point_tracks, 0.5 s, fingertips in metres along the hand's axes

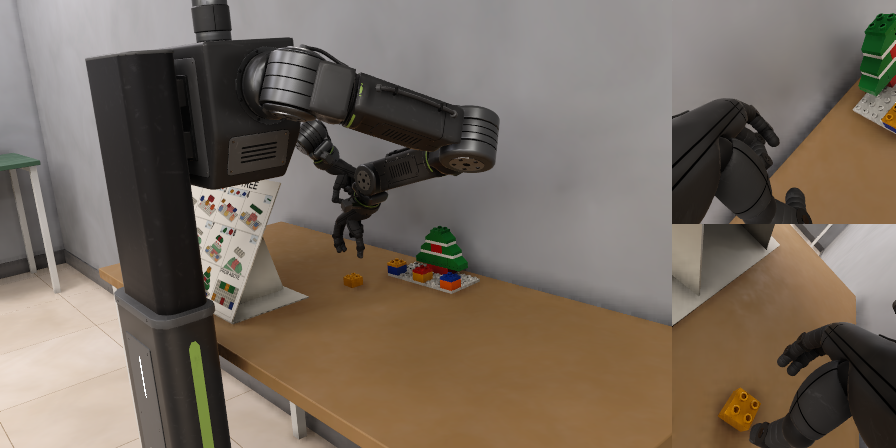R 33 59 1444, 9 96 25, -58 -16 80, 56, tips 13 5 104, 20 73 105, 5 73 105, -9 34 55, -19 34 49. L 40 -50 1550, 8 97 25, -88 19 -43, 28, tips 13 -12 91, 13 -67 91, 5 -36 63, -8 -34 55, -18 -33 50. Base. Camera 506, -8 -96 -25
0: (344.9, 197.5, 1.414)
1: (359.8, 252.6, 1.414)
2: (339.6, 246.3, 1.474)
3 thumb: (0.013, 0.005, 0.104)
4 index: (0.020, 0.073, 0.105)
5 middle: (0.005, 0.073, 0.105)
6 ring: (-0.009, 0.034, 0.055)
7 little: (-0.019, 0.034, 0.049)
10: (347.9, 153.0, 1.520)
11: (343.1, 204.0, 1.540)
12: (360.3, 200.6, 1.560)
13 thumb: (0.013, -0.012, 0.091)
14 index: (0.013, -0.067, 0.091)
15 middle: (0.005, -0.036, 0.063)
16 ring: (-0.008, -0.034, 0.055)
17 little: (-0.018, -0.033, 0.050)
base: (0.000, 0.000, 0.000)

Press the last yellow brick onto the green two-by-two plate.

0: (344.2, 203.6, 1.419)
1: (359.0, 258.5, 1.420)
2: (338.9, 251.9, 1.480)
6 ring: (-0.009, 0.034, 0.054)
7 little: (-0.018, 0.034, 0.049)
10: (348.4, 152.9, 1.520)
11: (343.5, 203.9, 1.539)
12: (360.7, 200.5, 1.560)
13 thumb: (0.012, -0.011, 0.091)
14 index: (0.013, -0.068, 0.091)
15 middle: (0.005, -0.036, 0.062)
16 ring: (-0.008, -0.034, 0.056)
17 little: (-0.018, -0.033, 0.049)
